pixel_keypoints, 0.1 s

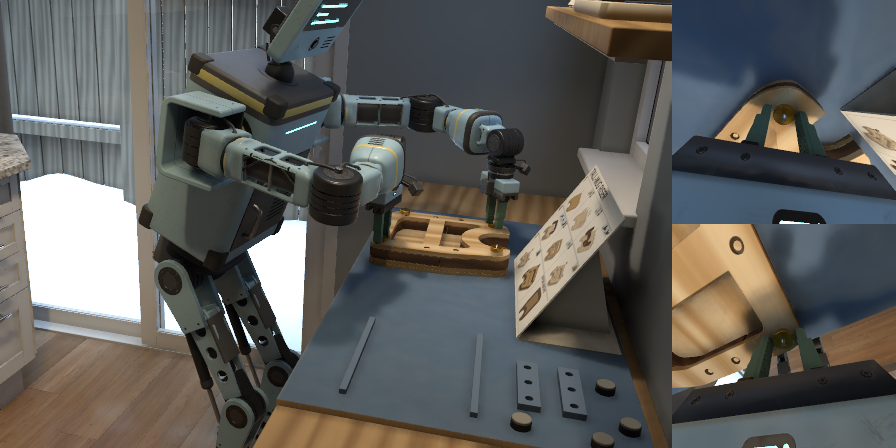R 108 26 1641, -5 94 33, -44 28 -85, 34. L 409 -7 1784, -5 94 33, 32 33 -89, 35. Base. Camera 638, 5 -94 -33

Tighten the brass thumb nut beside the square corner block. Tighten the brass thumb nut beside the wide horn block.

R548443500543509501546521499 L662428500666499504647491496 B500500500
